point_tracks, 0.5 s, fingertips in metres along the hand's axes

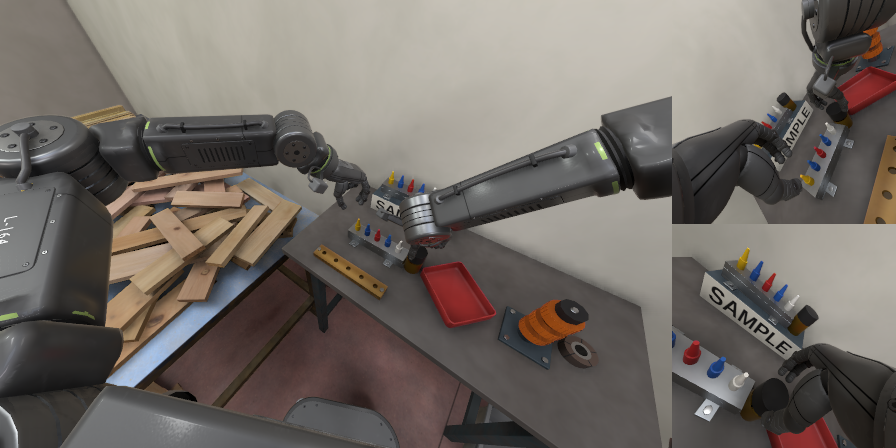R 200 58 536, 0 69 73, 71 -51 48, 47, tips 13 9 104, 20 69 105, 5 69 105, -8 36 49, -18 34 44. L 36 -50 513, 7 65 75, -91 36 -22, 27, tips 13 -19 104, 20 -59 105, 6 -59 105, -8 -34 56, -18 -33 50. Base. Camera 514, 0 -68 -73
0: (434.7, 210.9, 0.449)
1: (410.8, 255.3, 0.520)
2: (425.9, 239.5, 0.553)
3 thumb: (0.013, 0.009, 0.104)
4 index: (0.020, 0.069, 0.105)
5 middle: (0.005, 0.069, 0.105)
6 ring: (-0.008, 0.036, 0.049)
7 little: (-0.018, 0.034, 0.044)
10: (349.6, 155.0, 0.423)
11: (341.6, 204.8, 0.508)
12: (360.0, 197.9, 0.518)
13 thumb: (0.013, -0.019, 0.104)
14 index: (0.020, -0.059, 0.105)
15 middle: (0.006, -0.059, 0.105)
16 ring: (-0.008, -0.034, 0.056)
17 little: (-0.018, -0.033, 0.050)
base: (0.000, 0.000, 0.000)

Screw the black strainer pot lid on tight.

0: (435.4, 211.6, 0.448)
1: (427.7, 258.9, 0.514)
2: (411.1, 237.4, 0.558)
3 thumb: (0.012, 0.009, 0.104)
4 index: (0.020, 0.070, 0.105)
5 middle: (0.006, 0.069, 0.105)
6 ring: (-0.008, 0.034, 0.054)
7 little: (-0.017, 0.032, 0.050)
10: (350.3, 155.0, 0.423)
11: (342.0, 204.8, 0.508)
12: (360.5, 197.9, 0.518)
17 little: (-0.017, -0.033, 0.049)
